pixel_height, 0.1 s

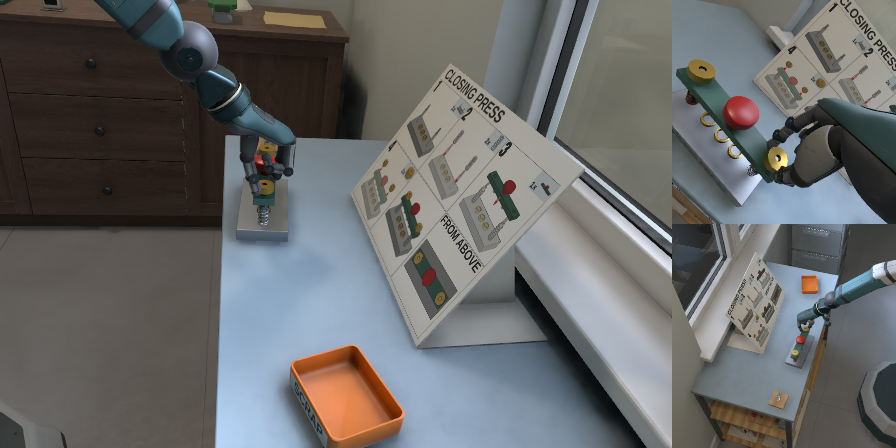R -69 405 781, 0 100 0, 96 0 29, 6, tips 1 29 124, 29 57 126, 7 44 71. Camera 502, 5 51 86, 99 -10 0

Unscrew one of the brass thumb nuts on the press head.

R266182096500500500498t496499500i503501499m500500500
